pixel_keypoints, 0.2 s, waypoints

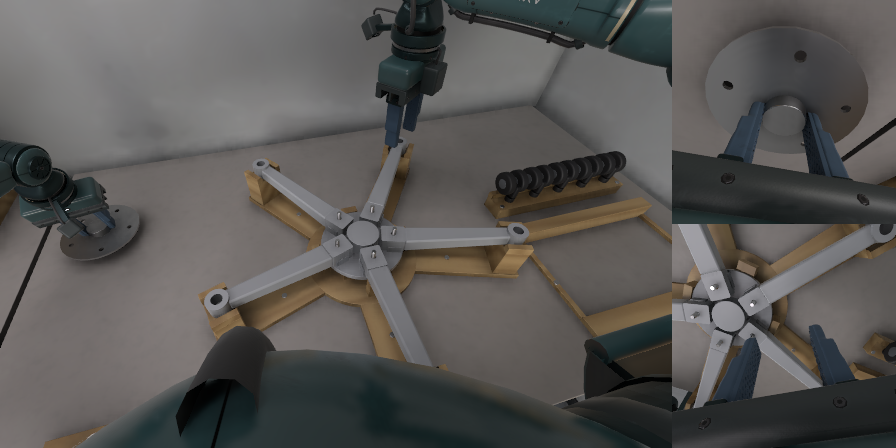R 107 -154 518, 1 66 75, 61 -60 52, 48. L -490 3 642, -12 44 89, -90 33 -29, 39. Base. Head -15 49. Camera 526, 0 -65 -76

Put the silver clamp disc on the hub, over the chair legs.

R577244499553374499574346499 L184431305222495342253482341 B501501500 E501499
